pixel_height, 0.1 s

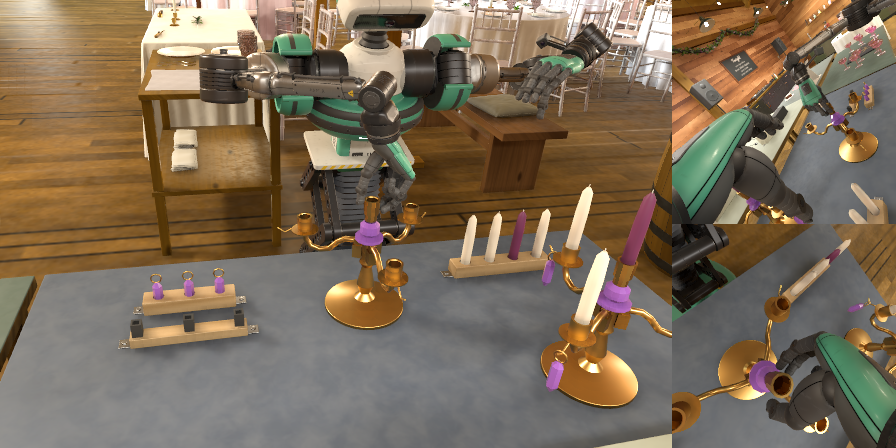R 90 468 934, -37 91 -16, 83 41 37, 38, tips 15 20 124, 24 74 125, 7 73 125, -10 41 66, -22 39 59. L 431 322 1129, -37 87 -34, 63 50 59, 96, tips 15 12 123, 21 -106 124, 4 -106 125, -13 -107 122, -28 -104 102. Base. Camera 716, 2 49 87, 100 -4 0

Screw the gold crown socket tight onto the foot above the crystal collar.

R372201246500444500501t500500500m500500500r500500500l500500500 L531104392500500500500 B500500500
